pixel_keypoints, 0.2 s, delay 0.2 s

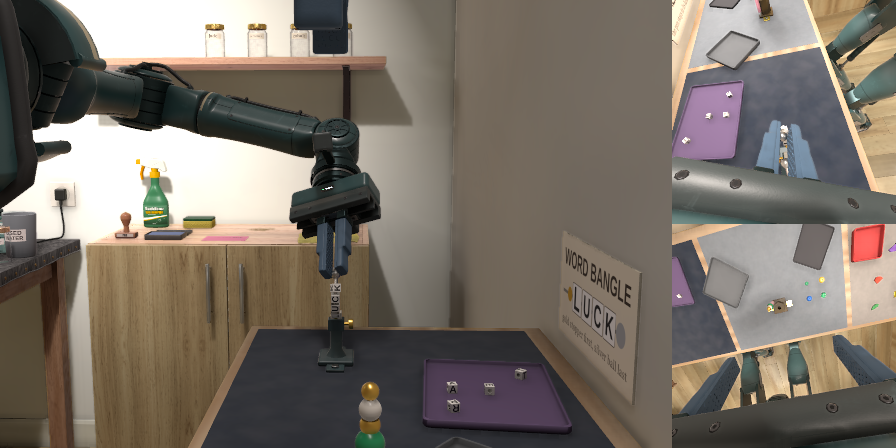R -6 -106 374, 0 99 14, -3 14 -99, 110. L -3 51 892, -2 78 -63, -91 25 34, 10. Base. Camera 1008, 0 -99 -14

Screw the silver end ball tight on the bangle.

R487054500 L497453502490569507499555499 B500500500
